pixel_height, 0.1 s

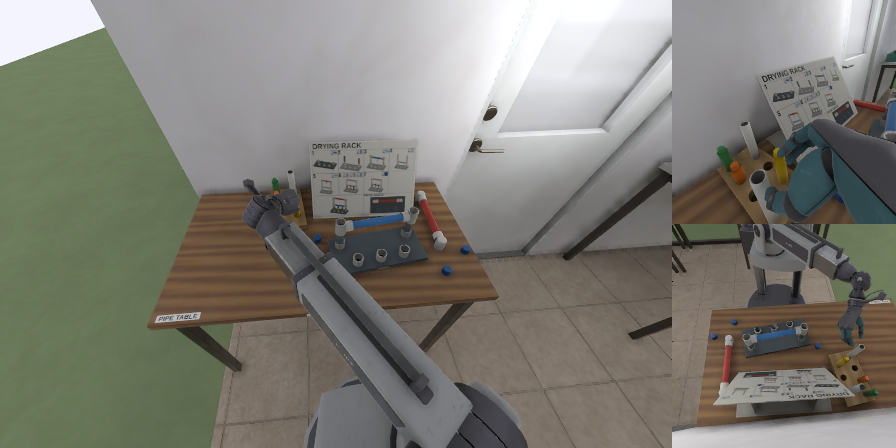R -189 574 627, -41 71 57, 82 0 58, 41, tips 15 20 122, 24 76 123, 6 76 123, -9 31 78, -18 32 70. Base. Camera 747, 0 74 67, 100 0 0

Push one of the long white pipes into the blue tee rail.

R277200172501501501501t500500500i500501500m500500500r500500499l500500500 B500500500
